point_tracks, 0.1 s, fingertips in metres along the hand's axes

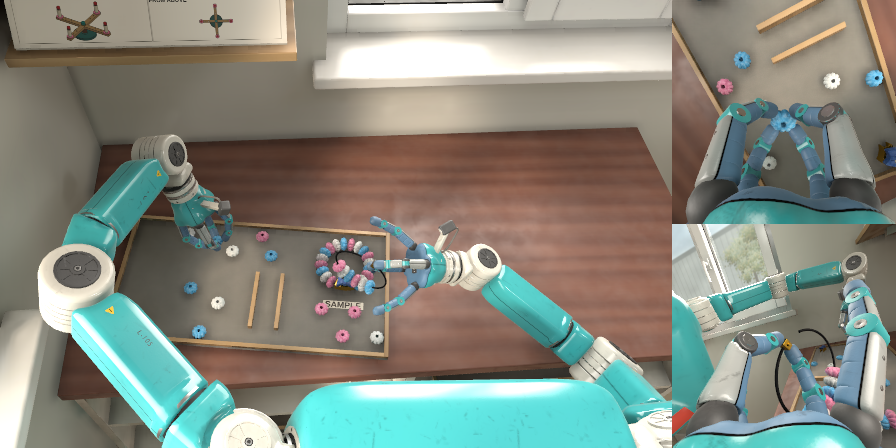R 69 70 1028, -90 -5 -44, -44 15 88, 6, tips 0 -9 123, 75 0 122, 0 10 123, -75 0 122. L -231 30 1161, 30 68 67, 25 62 -74, 20, tips 0 17 123, 17 0 123, 0 -17 123, -17 0 122. Base. Camera 1080, 4 -57 -82
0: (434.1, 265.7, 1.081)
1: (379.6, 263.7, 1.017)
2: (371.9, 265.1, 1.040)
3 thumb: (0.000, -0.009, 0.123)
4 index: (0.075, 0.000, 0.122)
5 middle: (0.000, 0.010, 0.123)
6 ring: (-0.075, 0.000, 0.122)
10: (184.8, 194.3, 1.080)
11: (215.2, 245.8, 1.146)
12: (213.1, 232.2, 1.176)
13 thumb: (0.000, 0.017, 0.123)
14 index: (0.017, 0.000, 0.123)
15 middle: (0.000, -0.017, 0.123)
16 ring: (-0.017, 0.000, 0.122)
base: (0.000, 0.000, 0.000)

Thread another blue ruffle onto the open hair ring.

0: (434.2, 265.6, 1.081)
1: (378.8, 263.8, 1.020)
2: (372.8, 264.9, 1.037)
3 thumb: (0.000, -0.003, 0.119)
5 middle: (0.000, 0.001, 0.118)
10: (199.6, 188.2, 1.062)
11: (238.9, 239.1, 1.114)
12: (238.4, 231.8, 1.136)
13 thumb: (0.000, 0.013, 0.121)
14 index: (0.011, 0.000, 0.120)
15 middle: (0.000, -0.011, 0.120)
16 ring: (-0.012, 0.000, 0.120)
